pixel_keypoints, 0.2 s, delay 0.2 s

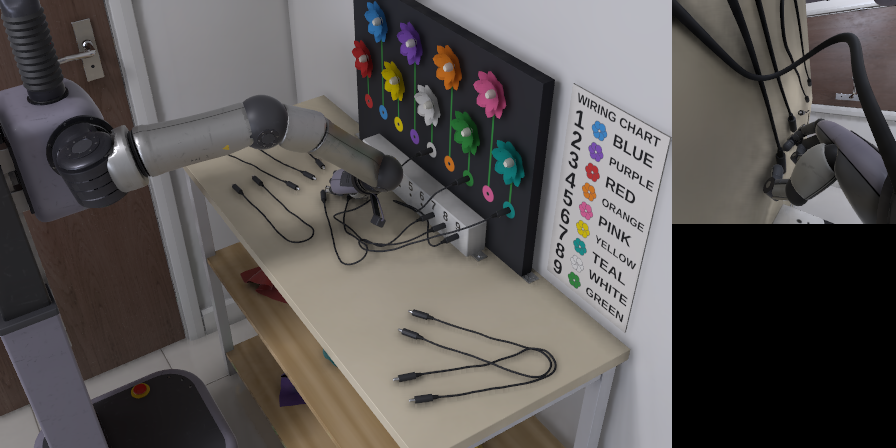R 29 -61 1720, 18 22 96, -96 -17 23, 13, tips 13 22 90, 15 57 92, 5 37 62, -8 34 56. Base. Camera 1013, -6 -79 -62

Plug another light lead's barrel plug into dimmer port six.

R503434500519459501506456500t501503501i500495500m500500500r500500500 B500500500
